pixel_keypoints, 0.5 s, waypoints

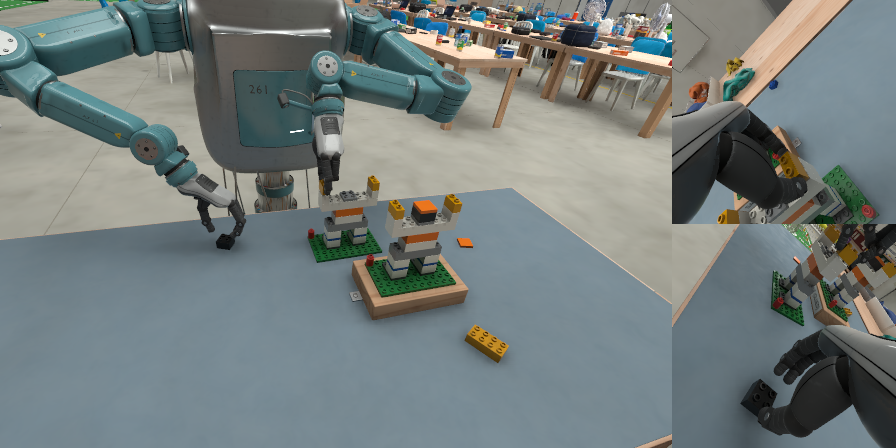R -256 11 788, -5 82 57, 99 13 -10, 40, tips 15 19 124, 24 74 125, 6 74 125. L -23 -82 727, -6 82 57, -26 -56 79, 15, tips 15 -26 124, 15 -66 125, 7 -45 62. Base. Camera 524, 6 -82 -57

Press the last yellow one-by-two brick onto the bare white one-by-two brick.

R379435500373503500400508499t500499500i500500500m500500501 L491362505487440497489447513t501480494i504520494m500500500 B500500500
